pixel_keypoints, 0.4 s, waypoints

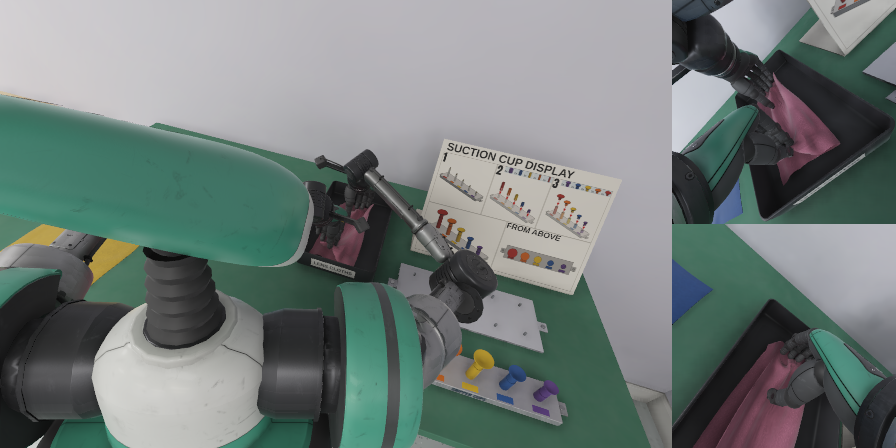R 43 -39 944, -15 80 59, 27 -54 80, 60, tips 15 9 124, 21 84 126, 4 85 125, -12 85 121, -27 87 109. L -9 45 819, -11 73 67, -43 57 -70, 0, tips 14 -39 126, 21 -52 126, 4 -53 126, -13 -47 122, -28 -49 109. Base. Camera 619, 11 -74 -67

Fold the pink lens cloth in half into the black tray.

R521425504509491498517469506t500500500i500501499m500500500r500500500 L499475497492533497495525497t502482494i499508497m500505497r500499500l500500500 B500500500
